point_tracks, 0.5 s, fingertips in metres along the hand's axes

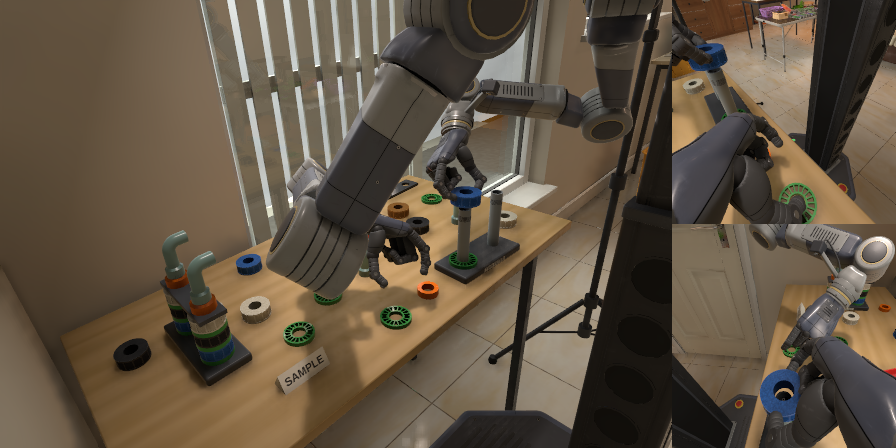R 254 -55 836, 39 92 -10, -86 32 -41, 32, tips 15 15 112, 16 78 113, 6 45 62, -10 43 56, -22 42 50. L 122 94 769, 27 96 -7, -93 25 -27, 43, tips 15 -7 119, 15 -86 120, 6 -43 74, -10 -41 66, -22 -39 60. Base. Camera 534, -9 -88 -46
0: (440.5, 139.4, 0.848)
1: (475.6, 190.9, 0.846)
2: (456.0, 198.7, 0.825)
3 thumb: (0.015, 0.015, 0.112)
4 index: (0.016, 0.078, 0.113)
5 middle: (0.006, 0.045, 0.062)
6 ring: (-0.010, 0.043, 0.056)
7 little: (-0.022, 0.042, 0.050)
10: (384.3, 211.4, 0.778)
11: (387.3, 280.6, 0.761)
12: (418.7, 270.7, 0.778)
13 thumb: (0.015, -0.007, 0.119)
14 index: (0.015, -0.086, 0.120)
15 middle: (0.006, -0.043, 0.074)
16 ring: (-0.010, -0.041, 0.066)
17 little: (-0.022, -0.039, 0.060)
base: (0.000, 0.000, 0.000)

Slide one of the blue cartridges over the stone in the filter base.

0: (440.5, 141.4, 0.849)
1: (472.4, 194.3, 0.844)
2: (458.6, 199.6, 0.829)
3 thumb: (0.016, 0.022, 0.111)
4 index: (0.016, 0.070, 0.111)
6 ring: (-0.010, 0.044, 0.055)
7 little: (-0.021, 0.041, 0.051)
10: (375.1, 231.5, 0.787)
11: (378.8, 300.3, 0.762)
12: (410.4, 290.4, 0.779)
13 thumb: (0.015, -0.006, 0.119)
15 middle: (0.006, -0.044, 0.073)
17 little: (-0.021, -0.039, 0.060)
